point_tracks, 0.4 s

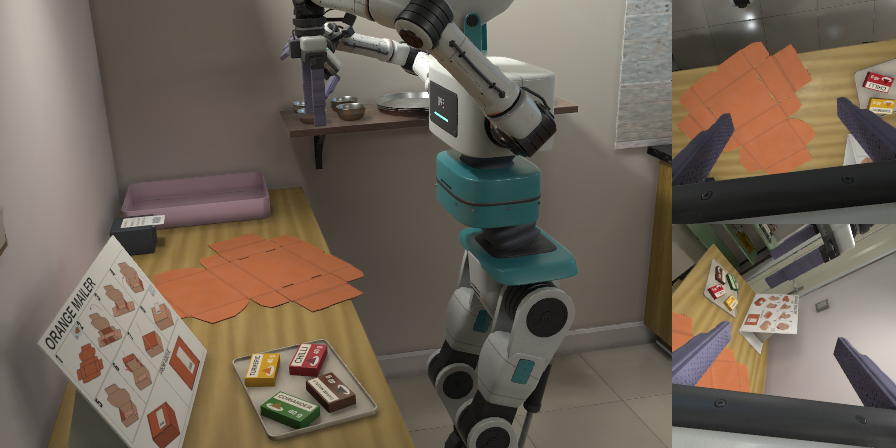R -77 -363 1858, -21 56 -80, -66 -68 -31, 128. L -45 -236 1624, 5 94 34, 17 33 -93, 128. Base. Camera 1554, -5 -94 -34
0: (315.3, 56.3, 1.954)
1: (323.9, 97.4, 1.881)
2: (283.3, 52.6, 1.836)
10: (310.6, 56.4, 1.583)
11: (319.3, 120.0, 1.555)
12: (309.1, 106.6, 1.692)
base: (0.000, 0.000, 0.000)

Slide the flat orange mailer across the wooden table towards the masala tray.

0: (281.3, 60.5, 1.962)
1: (276.9, 64.0, 1.826)
2: (230.1, 50.8, 1.895)
10: (310.6, 56.4, 1.582)
11: (319.3, 120.0, 1.555)
12: (309.0, 106.6, 1.692)
